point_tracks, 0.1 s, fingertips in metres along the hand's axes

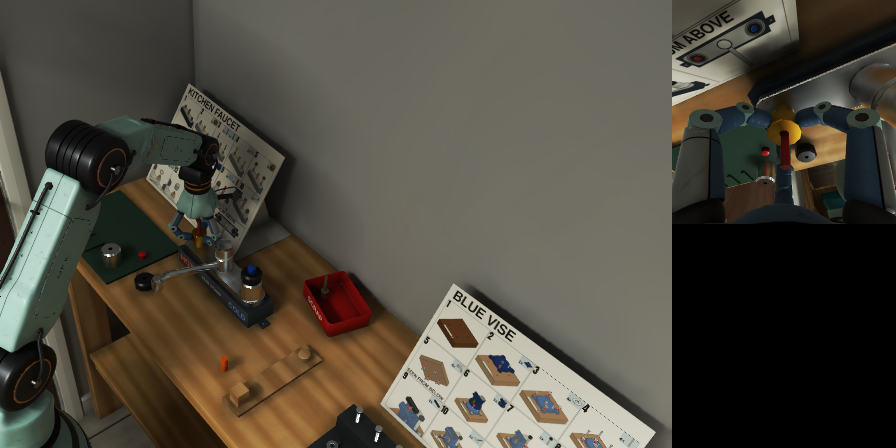R -327 33 1553, -11 77 63, -18 61 -77, 30, tips 0 -23 131, 21 11 132, -20 11 132. Base. Camera 1125, 11 -77 -63
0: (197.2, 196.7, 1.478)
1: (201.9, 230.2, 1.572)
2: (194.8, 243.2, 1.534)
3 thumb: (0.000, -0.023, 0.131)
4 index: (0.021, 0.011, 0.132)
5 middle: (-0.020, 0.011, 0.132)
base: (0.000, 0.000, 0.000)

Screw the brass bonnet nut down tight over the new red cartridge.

0: (197.6, 196.2, 1.478)
1: (201.4, 231.5, 1.567)
2: (196.3, 240.8, 1.539)
4 index: (0.020, 0.011, 0.131)
5 middle: (-0.019, 0.011, 0.132)
